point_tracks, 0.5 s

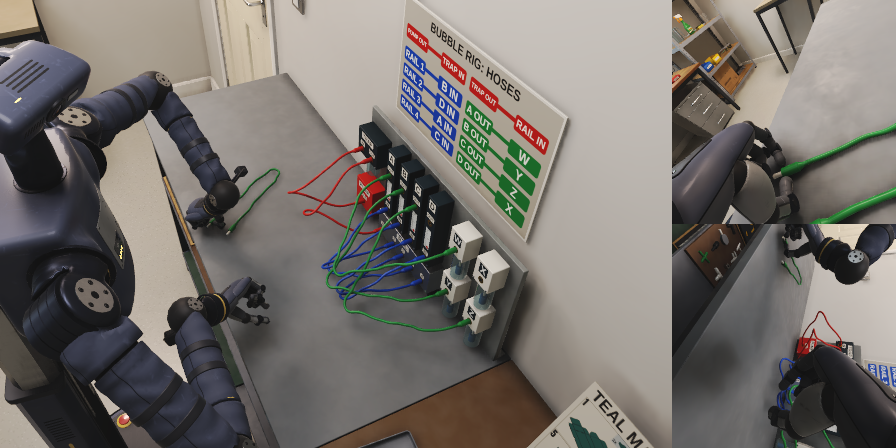R -158 193 1294, 73 43 53, -9 -70 70, 12, tips 15 28 124, 15 66 125, 7 43 74, -10 40 66, -22 39 60. L -345 2 1629, 7 59 80, 90 31 -31, 8, tips 17 -30 106, 18 -62 108, 7 -45 64, -10 -43 57, -22 -42 52. Base. Camera 1157, 0 -71 -71
0: (217.3, 290.6, 1.230)
1: (262.9, 316.9, 1.283)
2: (262.8, 305.1, 1.305)
3: (0.015, 0.028, 0.124)
4: (0.015, 0.066, 0.125)
5: (0.007, 0.043, 0.074)
6: (-0.010, 0.040, 0.066)
7: (-0.022, 0.039, 0.060)
10: (199.2, 196.3, 1.533)
11: (214.5, 225.3, 1.625)
12: (206.0, 222.1, 1.634)
13: (0.017, -0.030, 0.106)
14: (0.018, -0.062, 0.108)
15: (0.007, -0.045, 0.064)
16: (-0.010, -0.043, 0.057)
17: (-0.022, -0.042, 0.052)
base: (0.000, 0.000, 0.000)

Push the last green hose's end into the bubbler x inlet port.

0: (217.3, 290.6, 1.230)
1: (262.9, 316.8, 1.283)
2: (262.8, 305.2, 1.305)
5: (0.006, 0.044, 0.074)
10: (199.4, 197.2, 1.535)
11: (214.8, 226.1, 1.627)
12: (206.2, 222.9, 1.636)
14: (0.018, -0.064, 0.108)
15: (0.007, -0.044, 0.073)
16: (-0.010, -0.041, 0.064)
17: (-0.022, -0.039, 0.058)
